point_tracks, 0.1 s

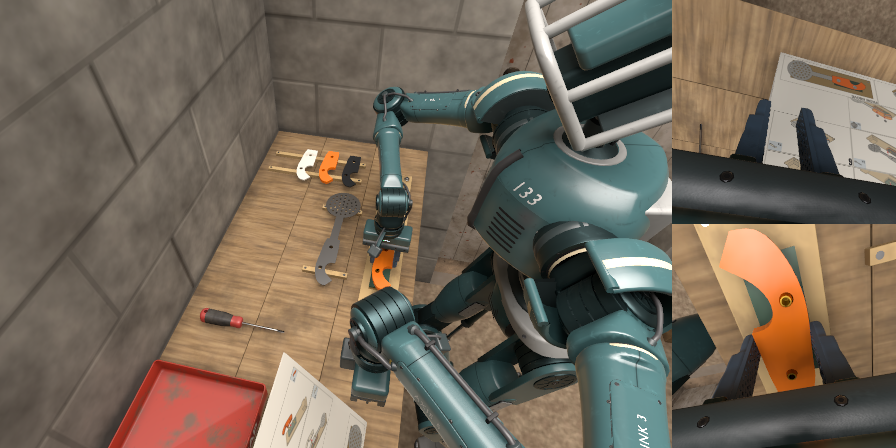R 123 92 1031, 0 67 75, -97 -18 16, 47. L 50 250 631, -2 66 75, -18 73 -66, 26. Base. Camera 878, 1 -66 -75
0: (387.4, 228.2, 0.942)
1: (395.8, 261.3, 1.026)
2: (370.1, 256.4, 1.036)
10: (374.0, 349.5, 0.541)
11: (364.9, 397.1, 0.616)
12: (368.6, 368.1, 0.646)
base: (0.000, 0.000, 0.000)

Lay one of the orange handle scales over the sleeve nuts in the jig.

0: (388.3, 228.3, 0.941)
1: (394.5, 261.1, 1.026)
2: (372.9, 256.9, 1.035)
